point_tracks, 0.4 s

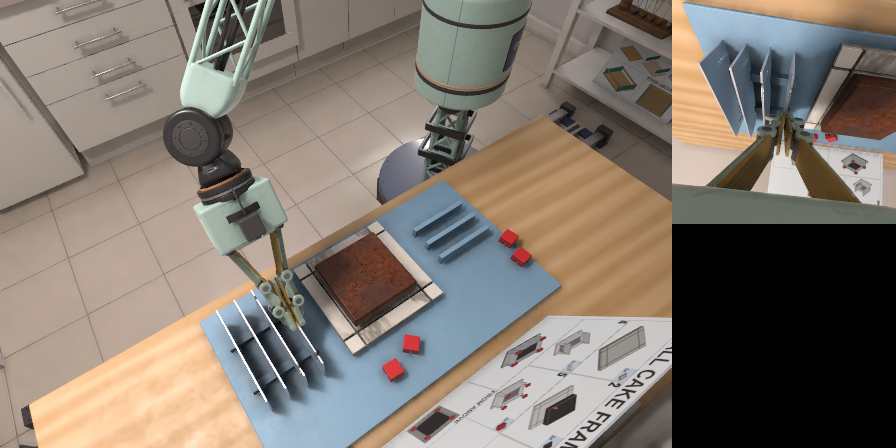R -77 159 774, 38 87 32, 83 -47 30, 2. Base. Camera 793, -5 -59 -81
0: (261.1, 255.8, 0.735)
1: (285.3, 317.2, 0.770)
2: (296.0, 310.6, 0.777)
base: (0.000, 0.000, 0.000)

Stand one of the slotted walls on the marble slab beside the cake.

0: (259.6, 247.3, 0.715)
1: (284.7, 310.3, 0.751)
2: (295.0, 304.1, 0.757)
